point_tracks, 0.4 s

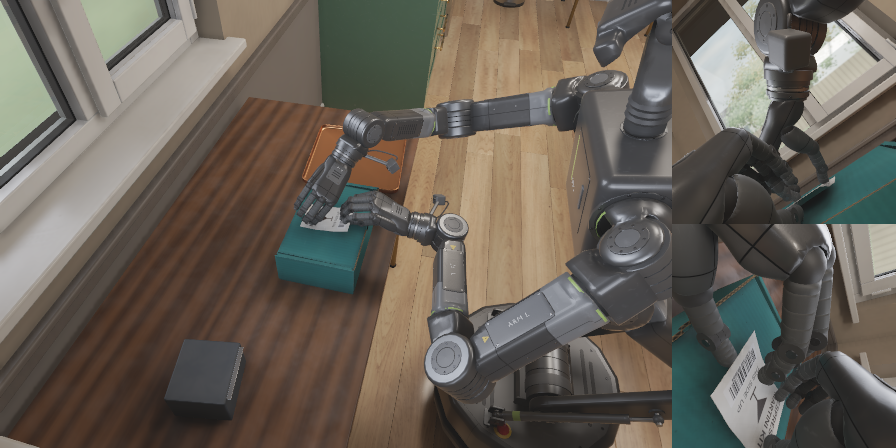R -51 -27 1085, -50 54 68, -26 65 -71, 35, tips 14 22 124, 21 71 125, 4 72 126, -12 72 122, -28 74 109. L 32 -22 1062, -83 19 53, 50 69 53, 20, tips 15 -27 124, 21 -62 126, 4 -62 125, -12 -62 122, -28 -65 109. Base. Camera 1590, -2 -69 -73
0: (339.2, 179.8, 1.003)
1: (316.5, 203.8, 1.104)
2: (309.6, 218.9, 1.065)
3: (0.014, 0.022, 0.124)
4: (0.021, 0.071, 0.125)
5: (0.004, 0.072, 0.126)
6: (-0.012, 0.072, 0.122)
7: (-0.028, 0.074, 0.109)
10: (396.9, 201.8, 0.999)
11: (353.5, 219.3, 1.073)
12: (345.0, 207.0, 1.051)
13: (0.015, -0.027, 0.124)
14: (0.021, -0.062, 0.126)
15: (0.004, -0.062, 0.125)
16: (-0.012, -0.062, 0.122)
17: (-0.028, -0.065, 0.109)
base: (0.000, 0.000, 0.000)

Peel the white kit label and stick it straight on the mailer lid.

0: (339.0, 181.9, 1.009)
1: (316.8, 206.0, 1.109)
2: (310.2, 220.6, 1.072)
3: (0.022, 0.024, 0.124)
4: (0.021, 0.071, 0.126)
6: (-0.013, 0.072, 0.122)
10: (398.8, 202.3, 0.998)
11: (354.8, 219.2, 1.071)
12: (347.2, 208.1, 1.052)
13: (0.015, -0.031, 0.124)
16: (-0.012, -0.063, 0.122)
17: (-0.028, -0.064, 0.109)
